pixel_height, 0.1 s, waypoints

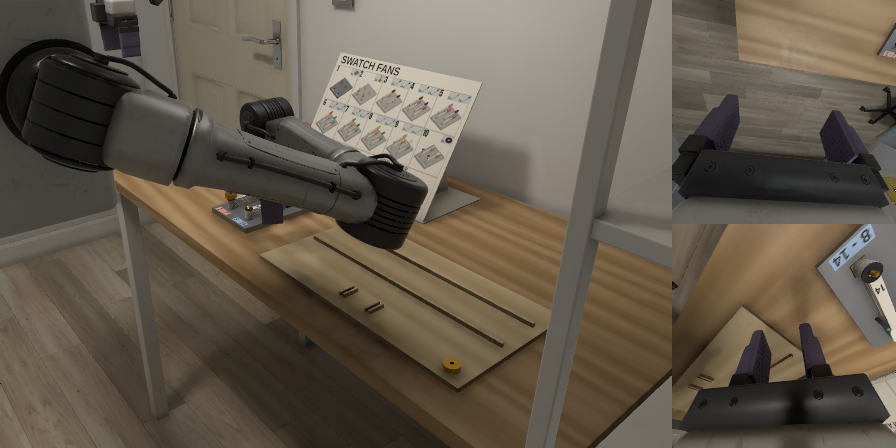R -115 470 1011, 1 100 1, -11 -1 99, 36. L -461 234 1339, 0 100 0, 63 0 -78, 94. Base. Camera 538, 0 44 90, 100 0 0

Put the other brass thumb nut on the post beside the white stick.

R302231068499445500500 L121047304500500500500 B500500500
